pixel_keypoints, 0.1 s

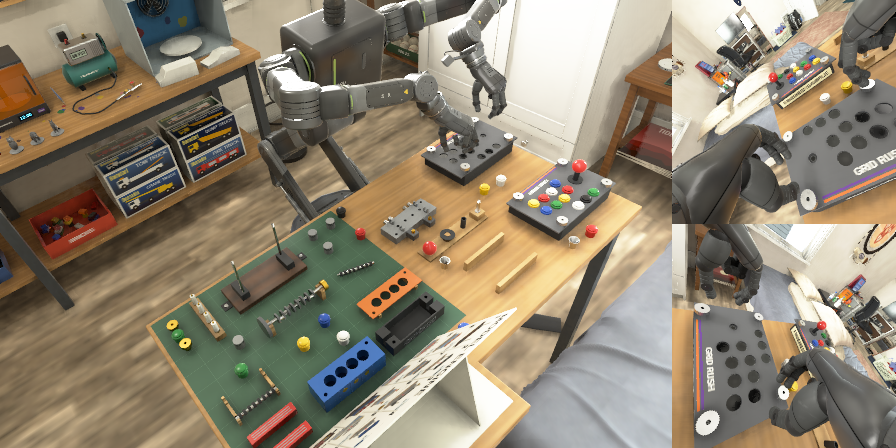R 327 -209 1338, 9 70 71, 99 -1 -12, 33, tips 15 23 125, 24 71 125, 7 71 125, -10 40 66, -22 39 60. L 442 -335 1449, 10 71 70, -69 -45 56, 32, tips 16 -23 124, 24 -70 125, 6 -71 125, -10 -40 66, -22 -39 60. Base. Camera 1735, -10 -70 -70

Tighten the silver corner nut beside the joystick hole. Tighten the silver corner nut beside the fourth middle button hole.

R624329497609388494631383499t500500500i500500500m500500500r500500500l500500499 L650273502637325501654331504t500500500i500500500m499501500r500500500l500500500 B500500500
